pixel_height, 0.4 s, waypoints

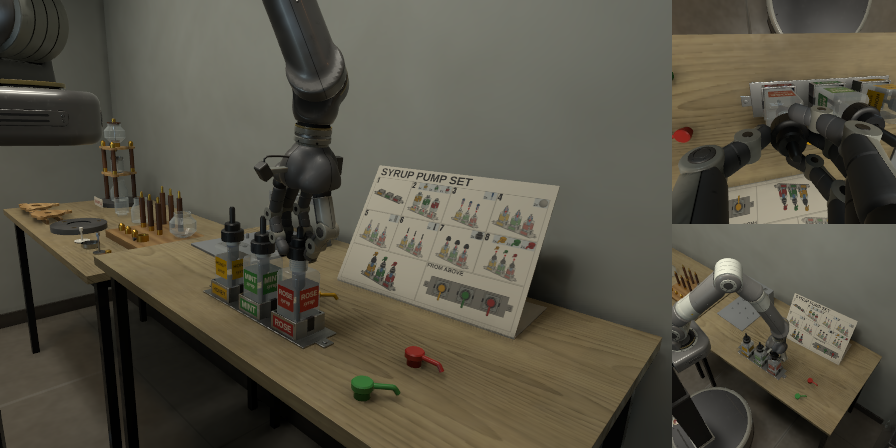R -51 217 747, -8 99 11, -64 -14 76, 39, tips 0 -26 175, 30 13 175, 0 36 179, -30 14 174. Base. Camera 381, 1 23 97, 100 -3 0

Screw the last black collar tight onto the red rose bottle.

R300244163500500500485t500524491i500499499m500463487r500495498 B500500500
